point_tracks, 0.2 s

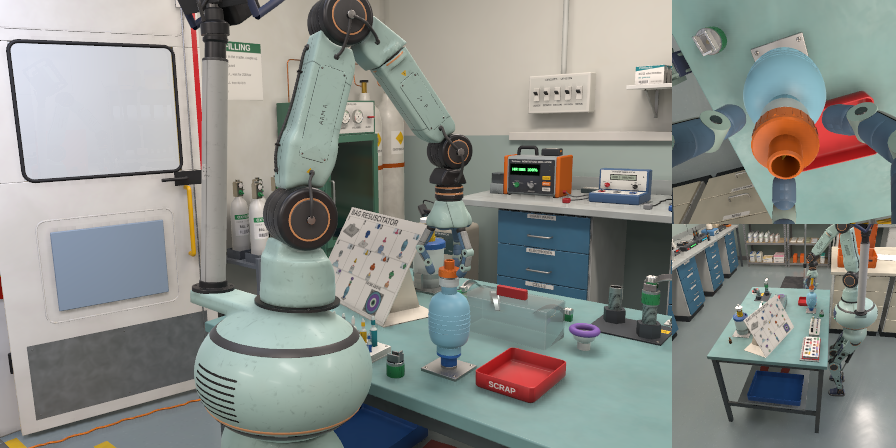R 244 94 1272, 3 98 18, 100 -3 -1, 58, tips 0 -37 146, 32 19 146, -32 19 146. Base. Camera 1342, -3 -98 -18
0: (448.0, 211.9, 1.251)
1: (429.6, 267.0, 1.273)
2: (465.9, 266.1, 1.272)
3: (0.000, -0.037, 0.146)
4: (0.032, 0.019, 0.146)
5: (-0.032, 0.019, 0.146)
base: (0.000, 0.000, 0.000)

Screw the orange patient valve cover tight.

0: (448.1, 212.0, 1.251)
1: (432.6, 269.0, 1.256)
2: (462.6, 264.2, 1.289)
3: (0.000, -0.038, 0.146)
